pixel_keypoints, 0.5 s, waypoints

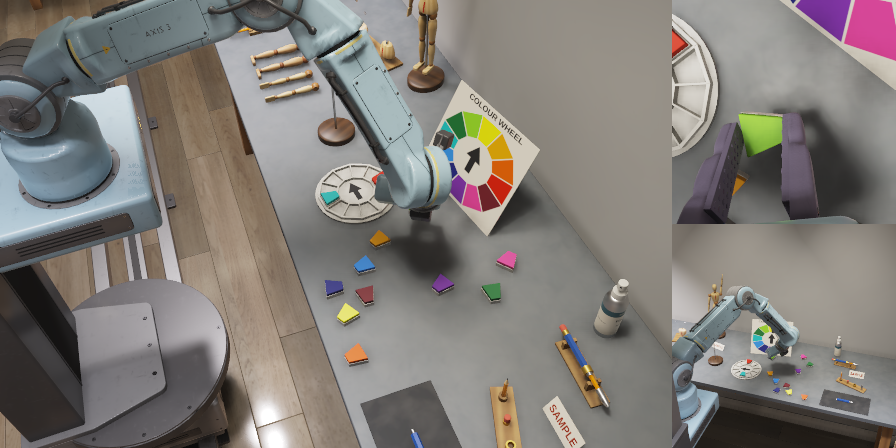R 154 -38 1166, 19 15 97, 97 13 -21, 29. Camera 1576, -7 -66 -75

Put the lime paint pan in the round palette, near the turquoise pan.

R496388563508412555529422550
